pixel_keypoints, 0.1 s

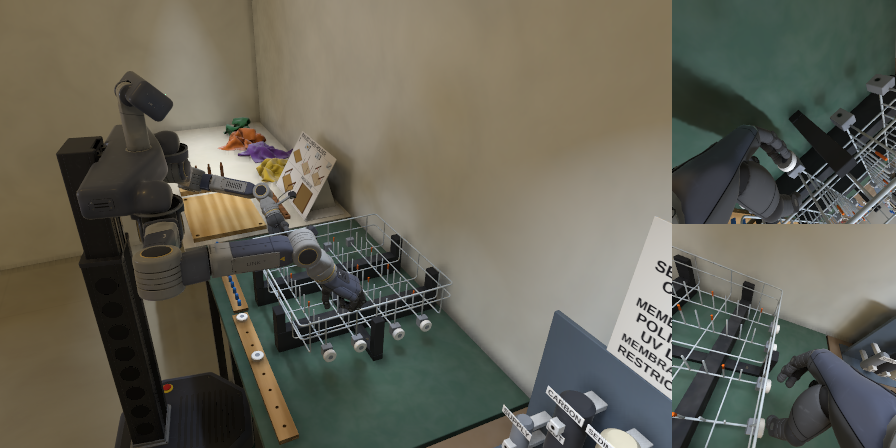R 10 205 1219, -14 76 63, 98 4 18, 46, tips 15 17 124, 24 77 126, 6 77 125, -10 40 66, -21 39 60. L -159 68 1733, 43 47 -77, -14 -81 -57, 45, tips 15 -16 124, 24 -77 124, 6 -76 124, -10 -40 66, -22 -39 59. Base. Camera 986, 0 -88 -48

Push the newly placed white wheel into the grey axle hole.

R511572498489621498517621499t500500500m500499501r500500500l500500500 L444504501452513498457538500t500500500i500499501m501497503r500500500l500500499 B500499498
